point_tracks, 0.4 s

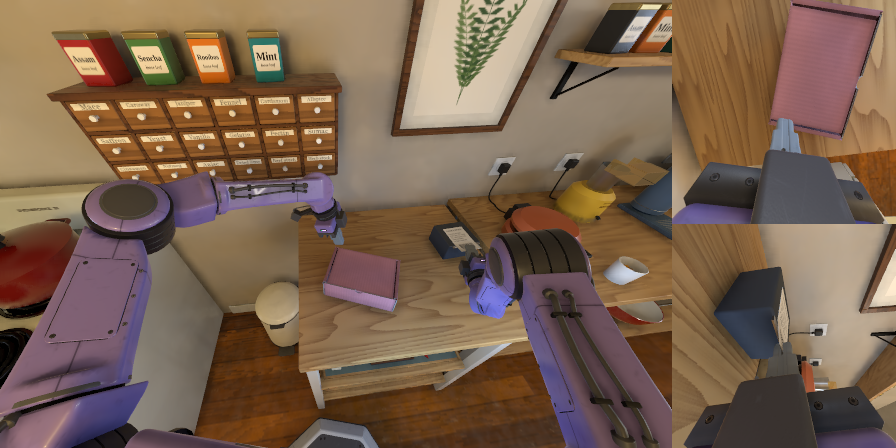R 453 86 757, 25 -55 79, -3 -82 -57, 0. L 8 50 692, 27 65 71, -24 76 -60, 0. Base. Camera 664, 0 -72 -69
0: (478.0, 274.6, 0.662)
1: (468.0, 250.7, 0.763)
2: (469.8, 246.1, 0.751)
10: (325.9, 212.5, 0.607)
11: (336.8, 241.7, 0.686)
12: (338.3, 236.5, 0.698)
base: (0.000, 0.000, 0.000)

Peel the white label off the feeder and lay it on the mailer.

0: (482.8, 270.1, 0.643)
1: (471.8, 246.3, 0.744)
2: (473.7, 241.6, 0.733)
10: (326.7, 212.7, 0.606)
11: (337.3, 241.8, 0.686)
12: (338.8, 236.5, 0.698)
